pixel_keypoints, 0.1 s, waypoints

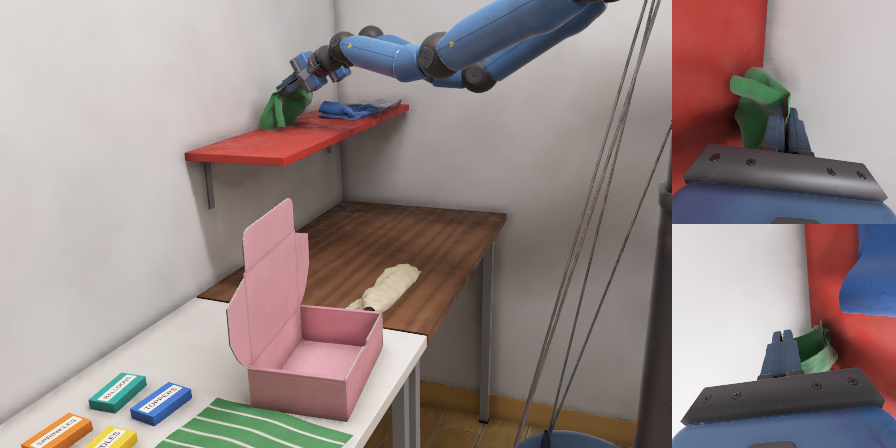R -81 -417 1847, -79 40 46, 48 87 7, 2. L -140 -363 1715, -72 35 60, -48 -88 -7, 8. Base. Camera 642, -5 -95 -31

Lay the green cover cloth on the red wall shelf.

R506254499473284499475290499 L481269499448296499452306499 B500500500
